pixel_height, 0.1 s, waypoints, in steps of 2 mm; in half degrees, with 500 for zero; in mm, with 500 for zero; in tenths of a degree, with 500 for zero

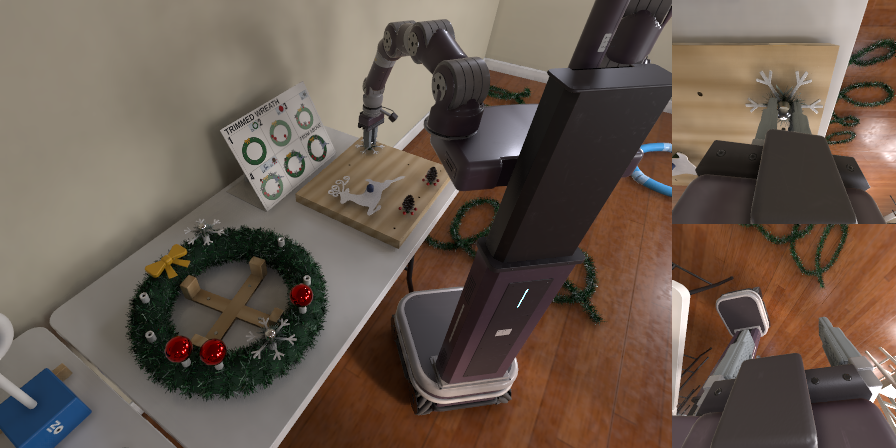R 871 587 1203, 0 100 0, 99 0 13, 94. L 134 843 1321, 0 100 -1, 70 1 72, 20. Base. Camera 1652, 0 70 72, 100 0 0

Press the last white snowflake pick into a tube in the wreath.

R607093533500500500500 L369135418500500500480 B500500500
